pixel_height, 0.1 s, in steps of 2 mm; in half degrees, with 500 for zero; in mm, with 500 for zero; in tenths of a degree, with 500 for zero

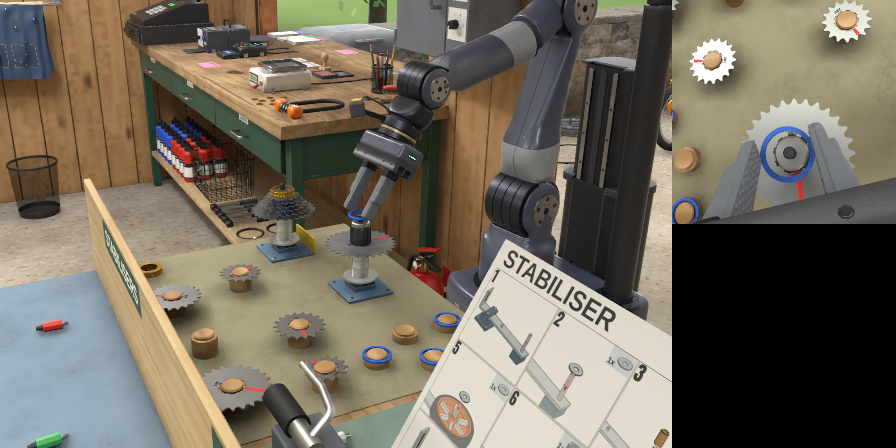R 38 427 1135, -46 84 -29, -54 0 84, 41. Base. Camera 1457, 0 37 93, 100 1 0

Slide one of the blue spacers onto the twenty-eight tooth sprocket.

R359210512500500500481 B500500500
